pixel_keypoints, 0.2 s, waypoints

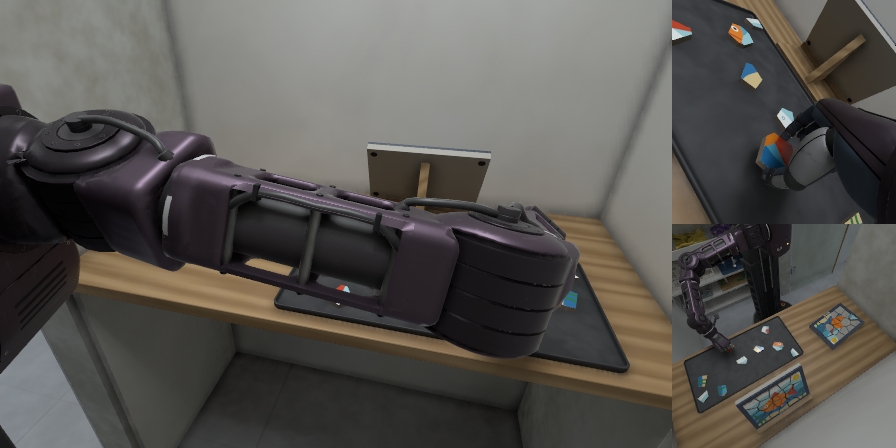R 223 118 665, 0 85 52, -15 -51 84, 24, tips 13 14 104, 13 63 105, 5 37 53, -8 34 48, -18 34 43. Base. Camera 1307, 0 -87 -50

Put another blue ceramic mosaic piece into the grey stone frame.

R599487538593580545588565525t501511499i501489498m500500500r500500500l500500500 B500500500
